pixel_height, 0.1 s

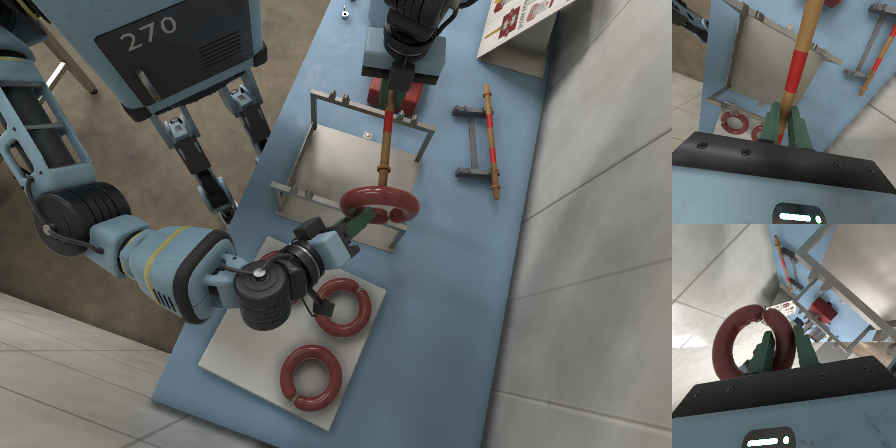R 62 579 207, 66 36 66, -56 82 11, 28. L 113 528 400, 0 100 1, 99 0 -12, 13. Base. Camera 851, 4 95 32, 100 -4 0

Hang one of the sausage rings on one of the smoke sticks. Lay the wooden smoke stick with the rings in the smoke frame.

R360198270499502500492 L389098323500500500487 B500500500
